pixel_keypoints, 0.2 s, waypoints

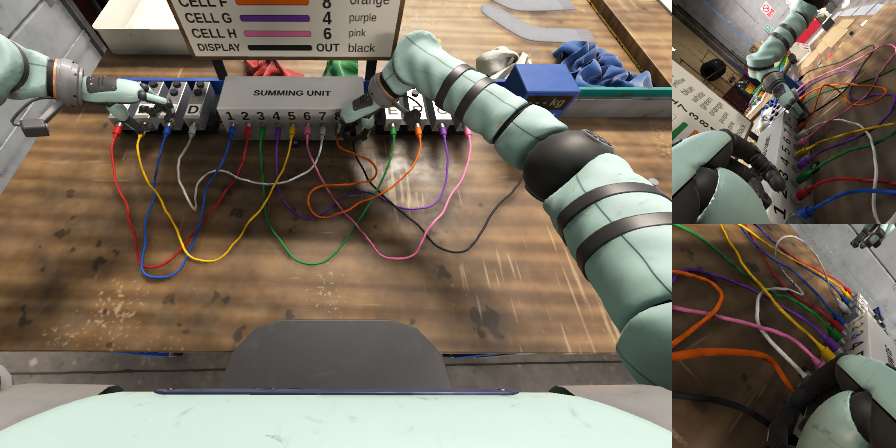R 38 -186 637, 0 45 89, -100 0 0, 0, tips 16 34 91, 17 41 91, 5 36 57. L -317 -181 523, 29 35 89, -91 39 14, 14, tips 14 -21 90, 14 -58 92, 5 -36 62. Base. Head 0 57. Camera 527, 0 -46 -89

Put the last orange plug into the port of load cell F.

R519308503520376502511376502t500506496i501495496m500500501 L261271505321357504335345504t500500500i500500500m500500500 B500500500
